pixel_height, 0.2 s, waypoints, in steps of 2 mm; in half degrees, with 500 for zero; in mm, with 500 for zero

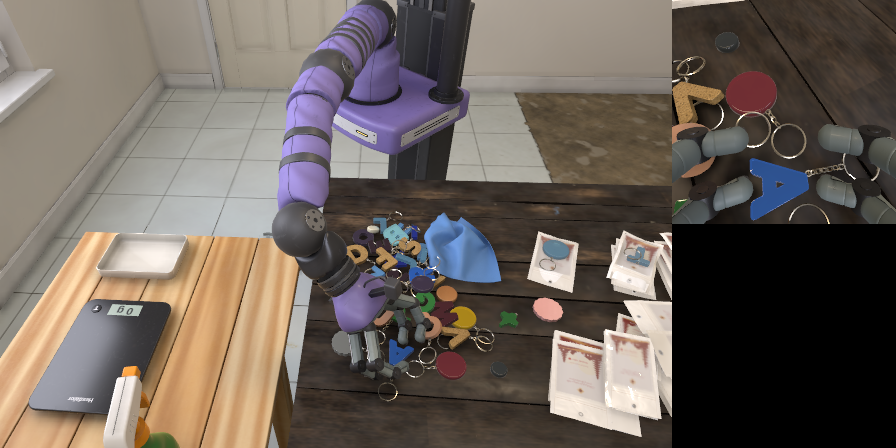R 89 623 386, 60 71 -37, -52 0 -85, 41, tips 18 -29 130, 18 29 130, -18 29 131, -18 -29 130. Camera 1379, -2 67 74, 100 3 0

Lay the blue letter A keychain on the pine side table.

R406358376500500500499t500500500i500499501m500500501r500500501
